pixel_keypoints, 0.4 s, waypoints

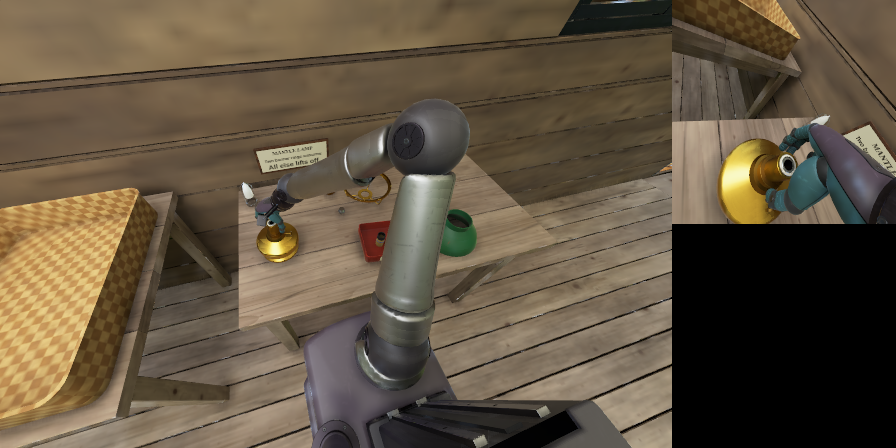R -211 5 752, 2 62 79, -87 -38 32, 57, tips 15 11 124, 23 83 126, 6 83 126, -10 40 66, -21 39 60. Base. Head -17 52. Camera 729, 0 -62 -79

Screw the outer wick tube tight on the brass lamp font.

R427462498448496524425503472i501500500m500500500l500500500 B500500500 E500500
